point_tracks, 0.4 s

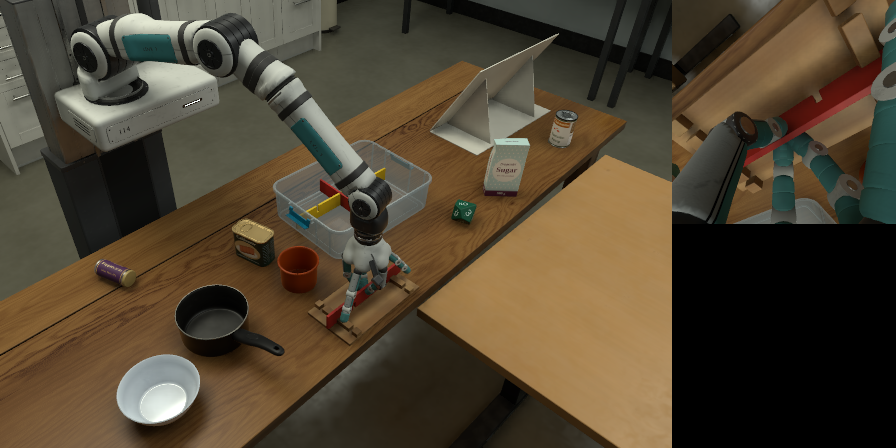R 66 142 1338, -1 77 64, -71 -45 54, 3, tips 0 -9 146, 104 -34 137, 6 7 147, -6 8 146, -104 -34 137. Base. Camera 1011, 1 -77 -64
0: (366.6, 246.4, 1.262)
1: (368.2, 288.6, 1.332)
2: (360.7, 283.5, 1.344)
3: (0.000, -0.009, 0.146)
4: (0.104, -0.034, 0.137)
5: (0.006, 0.007, 0.147)
6: (-0.006, 0.008, 0.146)
7: (-0.104, -0.034, 0.137)
base: (0.000, 0.000, 0.000)

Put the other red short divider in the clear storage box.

0: (364.4, 227.6, 1.230)
1: (365.4, 271.7, 1.301)
2: (359.3, 266.8, 1.313)
3: (0.000, 0.006, 0.137)
4: (0.097, -0.031, 0.142)
5: (-0.003, -0.005, 0.137)
6: (0.003, -0.004, 0.138)
7: (-0.096, -0.031, 0.142)
